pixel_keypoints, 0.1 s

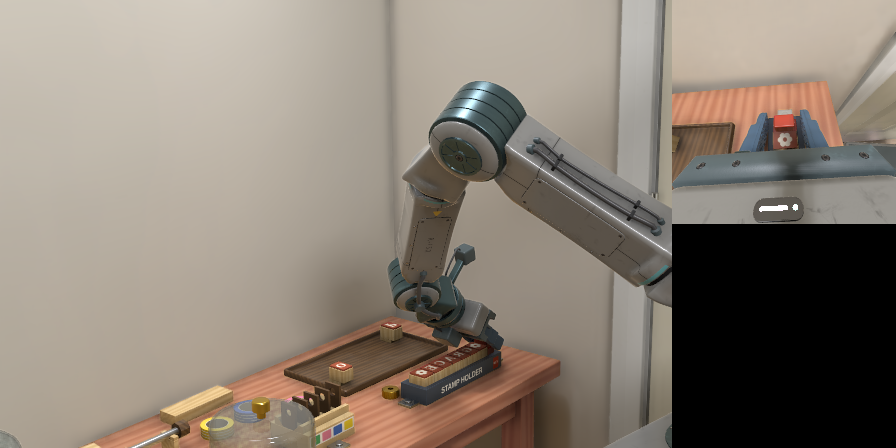R 236 183 1775, 55 44 71, 74 15 -66, 41. Camera 686, -3 -97 -25

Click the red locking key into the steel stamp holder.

R610618499
